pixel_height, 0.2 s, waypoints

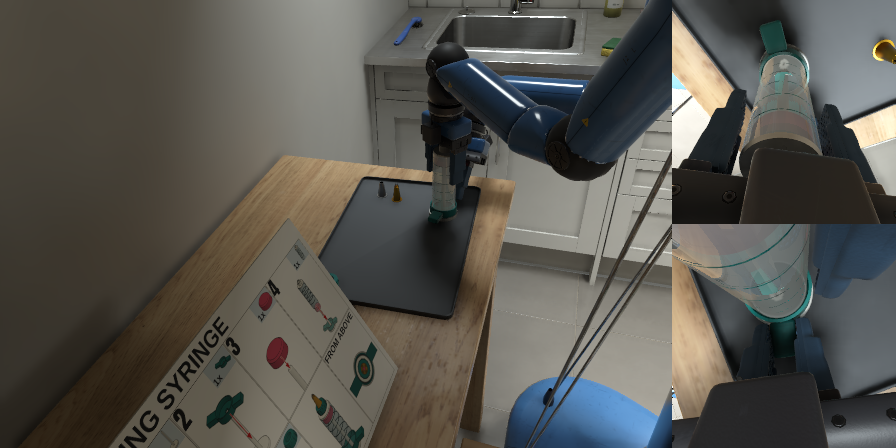R 193 665 1020, -32 81 -49, -84 0 54, 21. L 169 587 983, 0 100 0, -52 0 85, 60. Base. Camera 696, -5 58 81, 100 9 0

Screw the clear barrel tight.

R451192030500500500479 L443170109500499500483 B500500500
